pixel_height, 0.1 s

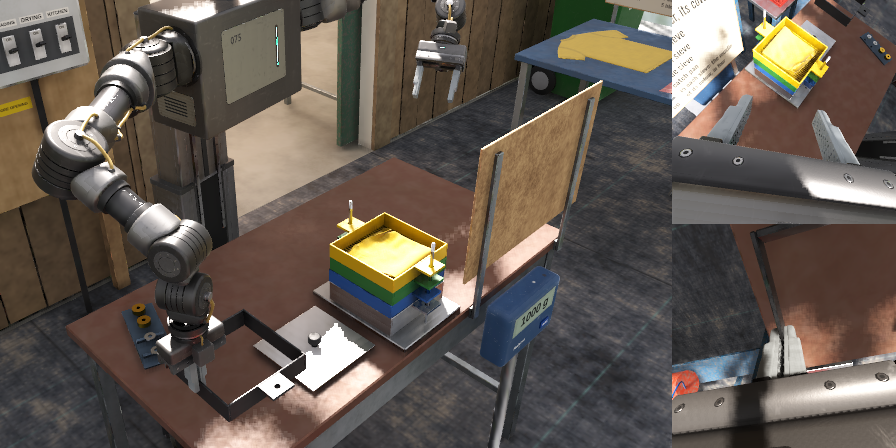R -242 936 898, 0 100 -1, 70 0 71, 3. L 230 650 1531, -22 71 -67, -95 0 31, 71. Base. Camera 1049, 0 55 83, 100 -1 0

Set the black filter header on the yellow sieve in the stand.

R202363147500500500497 L432093399 B500500500
